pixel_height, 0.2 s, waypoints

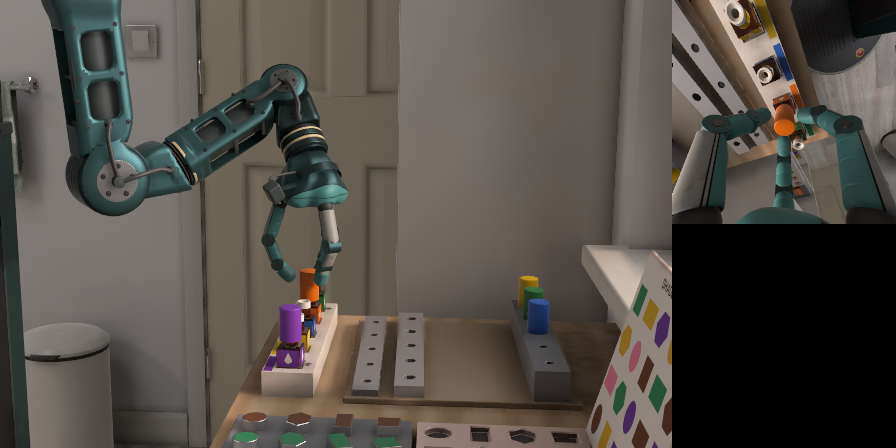R -35 322 1318, 0 100 0, -52 0 85, 37, tips 0 -27 152, 23 13 153, -23 13 153. Base. Camera 422, 0 19 98, 100 0 0

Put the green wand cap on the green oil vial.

R319252125500499500501t500501500i500500500m500500500 B500500500
